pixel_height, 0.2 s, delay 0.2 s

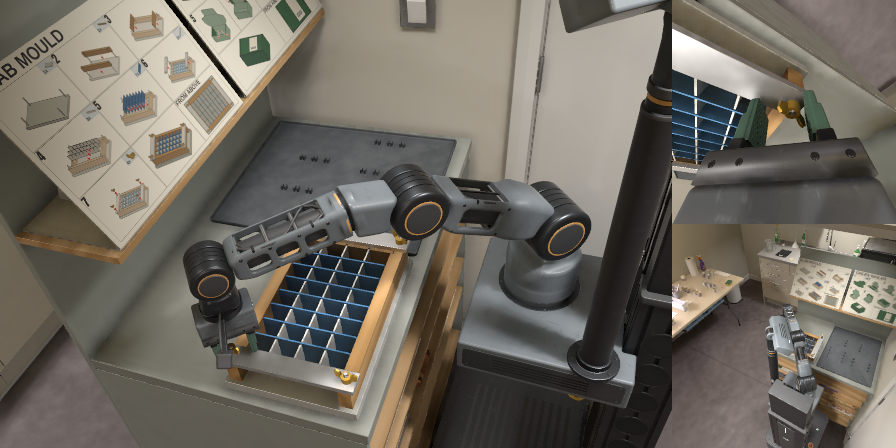R -265 868 673, 1 100 0, -94 1 -34, 46. Base. Camera 968, -7 67 74, 99 10 0

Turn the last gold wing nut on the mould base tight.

R248328101499498500499 B500500499
